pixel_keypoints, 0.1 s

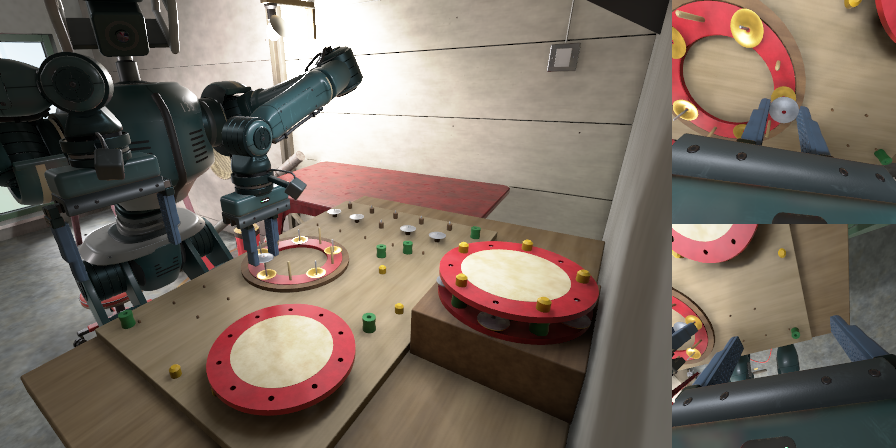R -273 36 487, 5 92 40, -64 33 -69, 110. L -131 53 664, 4 92 39, -64 33 -69, 35. Base. Camera 376, -5 -92 -40

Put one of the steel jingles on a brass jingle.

R268407500 L419459508418559513437544503 B500500500
